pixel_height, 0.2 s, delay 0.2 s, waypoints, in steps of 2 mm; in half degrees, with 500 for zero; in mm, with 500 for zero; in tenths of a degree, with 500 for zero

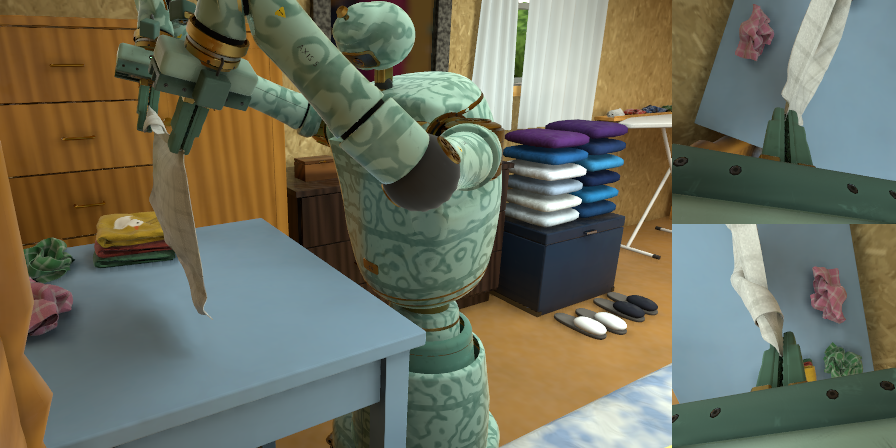R -323 86 855, -10 93 -35, -87 -25 -41, 2. L -197 86 632, -46 85 26, 79 26 55, 2. Base. Camera 1204, 0 30 95, 100 1 0

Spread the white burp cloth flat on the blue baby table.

R171147537500500500501 L214162544501500500498 B500500500
